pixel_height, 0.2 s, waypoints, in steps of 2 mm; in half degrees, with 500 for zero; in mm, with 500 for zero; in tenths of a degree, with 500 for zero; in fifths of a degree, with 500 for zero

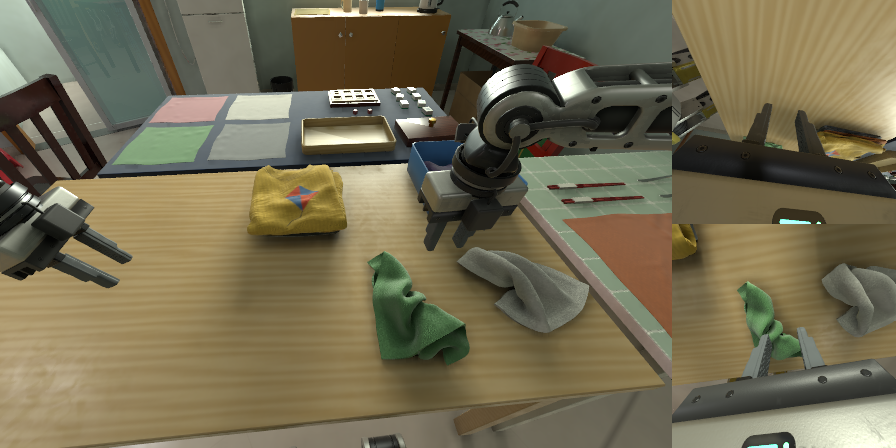R 168 314 272, -1 100 7, 99 0 13, 37. L -340 343 239, 42 91 3, -8 0 100, 34. Base. Head -6 46. Camera 1233, 0 72 70, 100 0 0

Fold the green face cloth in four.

R434255456497482500500 B500500500
